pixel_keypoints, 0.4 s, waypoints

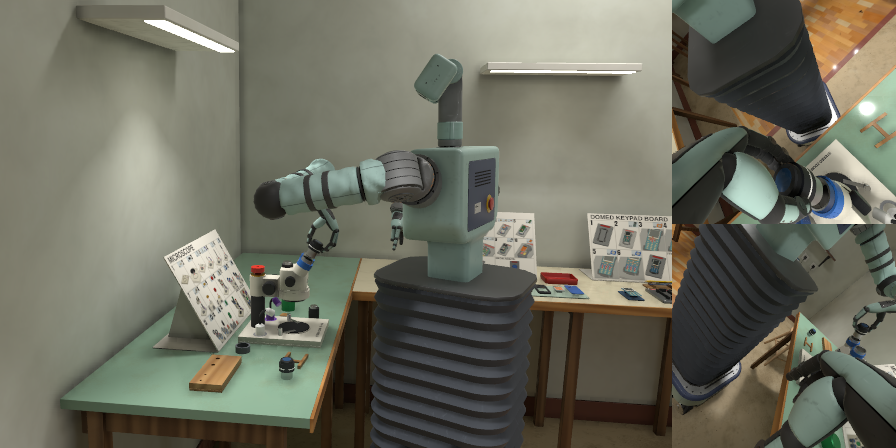R 215 73 1969, -2 98 18, -36 16 -92, 59, tips 12 -10 103, 12 88 104, 5 37 62. L -55 60 1632, -52 84 18, -85 -52 -4, 32, tips 13 -16 104, 20 -61 105, 6 -60 106. Base. Camera 631, 2 -98 -17

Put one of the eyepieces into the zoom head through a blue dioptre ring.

R562479500563527502557533497t500500500i500501500m500501501 L502478499474525499485535499t501483496i499509498m500509498 B500500500
